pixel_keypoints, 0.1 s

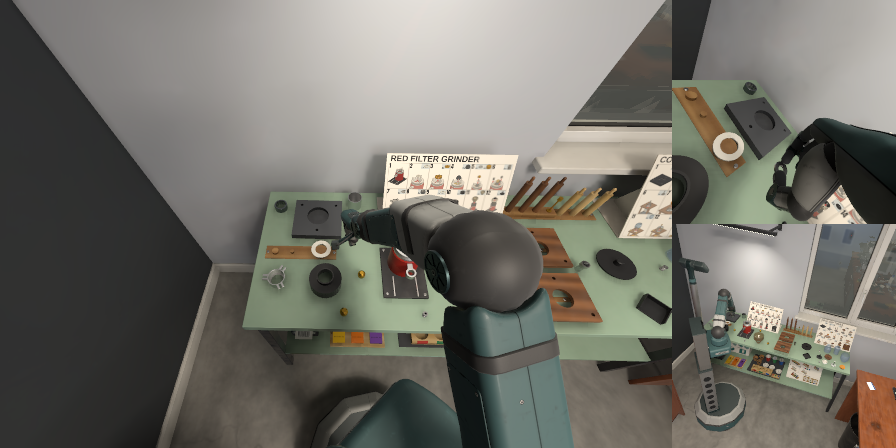R 39 37 851, 0 58 82, -24 -79 56, 6, tips 18 31 107, 18 60 109, 7 44 64. Base. Head 49 54. Camera 861, 0 -58 -81

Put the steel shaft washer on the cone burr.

R534478481531519485530511480t500503498i501496498m500500500 B500500500
